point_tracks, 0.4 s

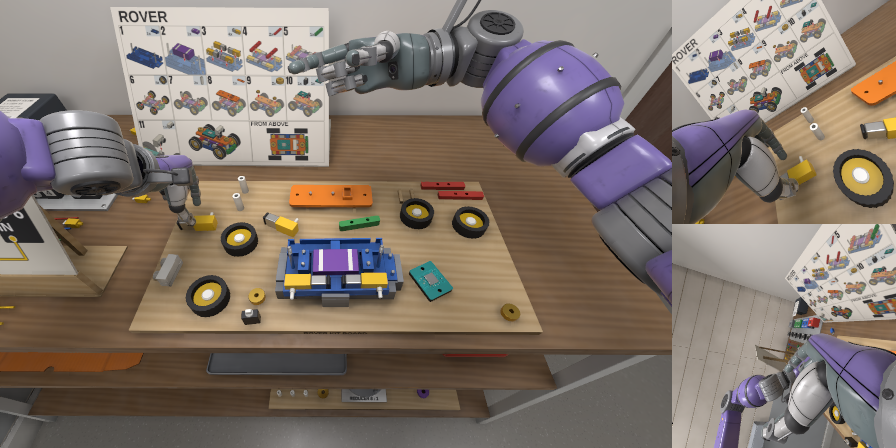R -12 -181 348, -67 43 -61, -73 -22 64, 52, tips 15 1 124, 15 92 125, 7 44 75, -10 41 66. L -246 -26 534, 0 64 77, 7 76 -64, 17, tips 15 -24 124, 15 -70 126, 7 -43 74, -10 -40 66. Base. Head 0 50. Camera 1254, 0 -64 -77
0: (384.7, 52.2, 0.422)
1: (348.2, 58.1, 0.325)
2: (302.8, 65.2, 0.372)
3: (0.015, 0.001, 0.124)
4: (0.015, 0.092, 0.125)
5: (0.007, 0.044, 0.075)
6: (-0.010, 0.041, 0.066)
10: (162.4, 150.9, 0.442)
11: (189.6, 216.2, 0.522)
12: (194.4, 200.3, 0.546)
13: (0.015, -0.024, 0.124)
14: (0.015, -0.070, 0.126)
15: (0.007, -0.043, 0.074)
16: (-0.010, -0.040, 0.066)
base: (0.000, 0.000, 0.000)
head: (0.001, 0.874)

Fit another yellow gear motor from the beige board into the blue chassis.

0: (384.4, 52.9, 0.423)
1: (347.5, 58.4, 0.326)
2: (302.6, 65.4, 0.372)
5: (0.007, 0.044, 0.074)
6: (-0.010, 0.041, 0.065)
10: (164.3, 154.6, 0.447)
11: (190.8, 218.7, 0.527)
12: (195.9, 202.8, 0.551)
13: (0.015, -0.025, 0.124)
14: (0.014, -0.070, 0.126)
15: (0.006, -0.044, 0.073)
